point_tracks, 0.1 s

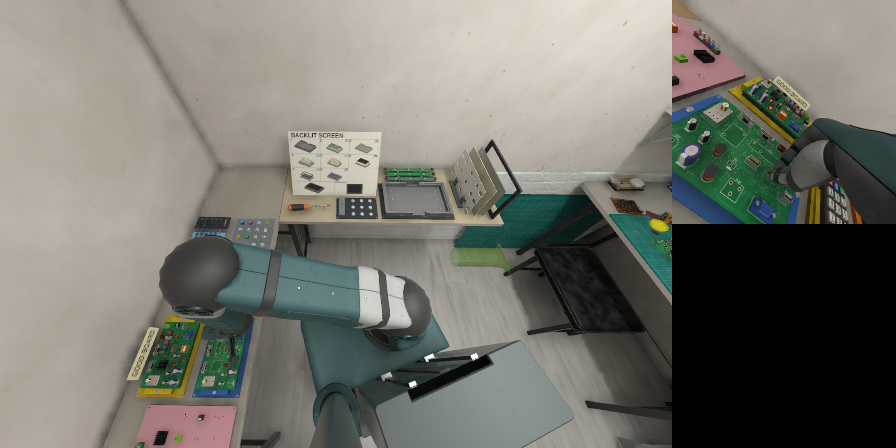R -370 376 749, 0 57 82, -100 -4 3, 0, tips 16 40 125, 16 55 125, 7 43 74. Base. Camera 1684, 0 -54 -84
0: (207.5, 329.3, 0.650)
1: (227.3, 335.8, 0.748)
2: (221.5, 335.5, 0.749)
3: (0.016, 0.040, 0.125)
4: (0.016, 0.055, 0.125)
5: (0.007, 0.043, 0.074)
base: (0.000, 0.000, 0.000)

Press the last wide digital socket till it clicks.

0: (208.5, 329.5, 0.654)
1: (228.1, 336.0, 0.753)
2: (222.3, 335.7, 0.753)
3: (0.016, 0.045, 0.124)
4: (0.017, 0.049, 0.125)
5: (0.007, 0.043, 0.073)
base: (0.000, 0.000, -0.001)
